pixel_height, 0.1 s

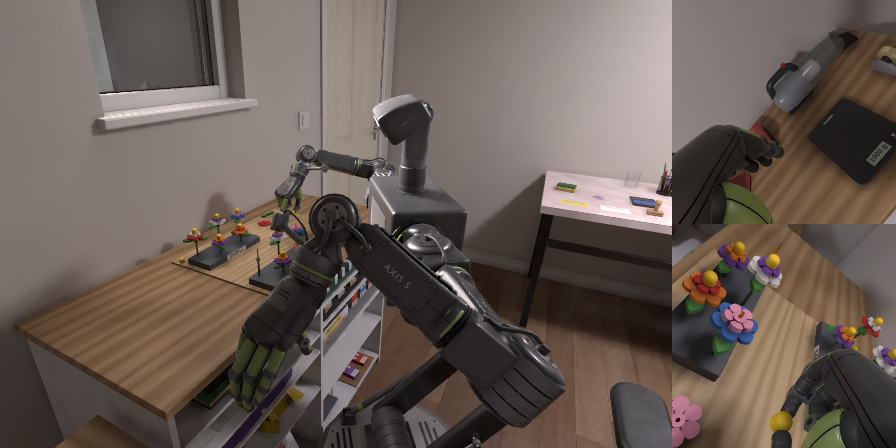R -155 526 1300, -1 100 0, -58 -1 -81, 4, tips 18 33 106, 19 59 108, 6 45 63, -10 43 57, -22 42 52. L -81 400 421, 0 100 0, 70 0 72, 96, tips 15 12 123, 21 -106 124, 4 -106 125, -13 -107 122, -28 -104 102. Base. Camera 637, 0 40 92, 100 -1 0

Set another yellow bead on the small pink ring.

R291216124499487499496t501506498i501494497m500500500r500500499l500500500 L273367237500500500500 B500500500
